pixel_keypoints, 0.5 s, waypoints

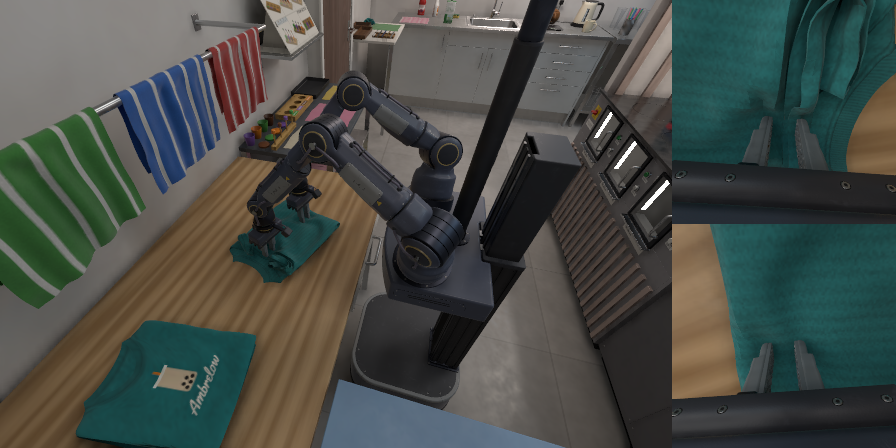R -121 -26 1197, 8 75 65, -55 58 -60, 22. L -234 91 1073, -6 69 72, -55 58 -60, 24. Base. Camera 1650, 0 -72 -69

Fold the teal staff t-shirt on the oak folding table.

R461454498467484505462497497 L434509487435552485440539488 B500501500
